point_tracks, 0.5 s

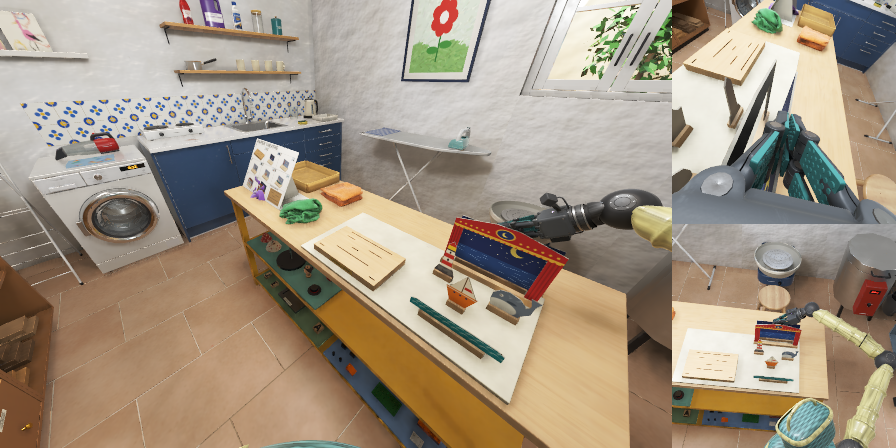R 499 21 674, -53 23 82, 72 -38 58, 2. Base. Camera 574, 0 -84 -54
0: (557.6, 220.6, 0.576)
1: (502.6, 231.6, 0.667)
2: (504.8, 228.7, 0.680)
base: (0.000, 0.000, 0.000)

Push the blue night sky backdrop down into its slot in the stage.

0: (555.2, 208.6, 0.571)
1: (500.2, 221.2, 0.663)
2: (502.3, 218.7, 0.675)
